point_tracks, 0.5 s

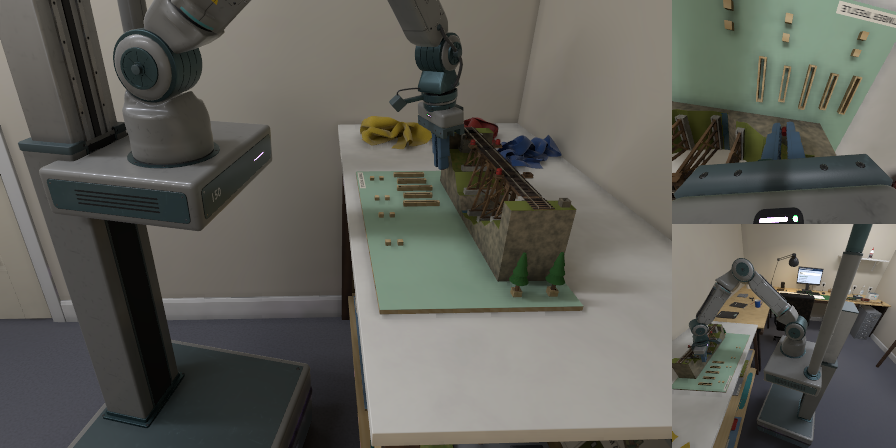R 223 -131 994, 14 86 50, -29 -45 85, 8. Base. Camera 440, 0 -88 -47
0: (438.7, 105.3, 0.935)
1: (443.4, 163.1, 0.983)
2: (437.1, 158.8, 1.006)
base: (0.000, 0.000, 0.000)

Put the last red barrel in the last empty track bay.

0: (461.8, 64.9, 0.853)
1: (465.0, 130.1, 0.902)
2: (459.1, 126.4, 0.923)
